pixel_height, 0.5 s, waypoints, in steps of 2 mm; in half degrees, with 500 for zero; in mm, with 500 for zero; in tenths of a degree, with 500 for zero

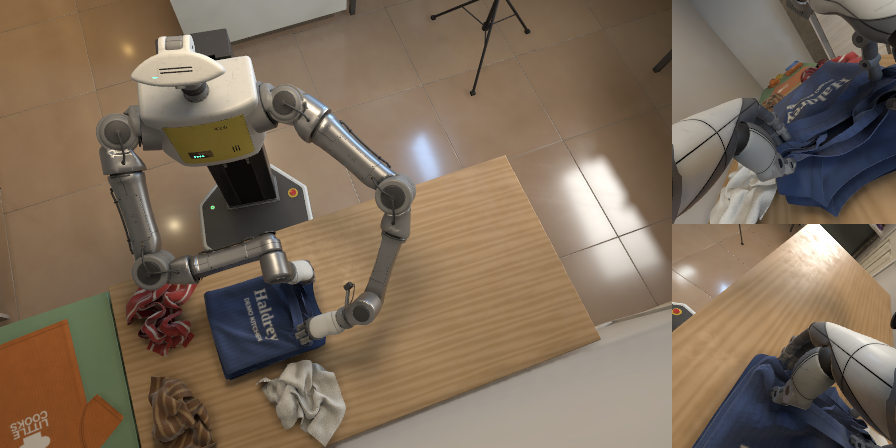R -134 1558 362, -30 95 -11, 89 32 31, 36, tips 14 25 134, 25 77 135, 6 77 135, -11 77 131. L -76 1561 194, -30 95 -11, 89 32 31, 28, tips 15 -31 134, 25 -77 136, 6 -74 135, -11 -71 131. Base. Camera 2459, 0 94 33, 100 0 0

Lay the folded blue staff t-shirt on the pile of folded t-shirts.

R299274450513500464501t500500500i500501500m500501500r500499500 L317327450513501465505t499507501i500500500m500497501r500494500 B500500500
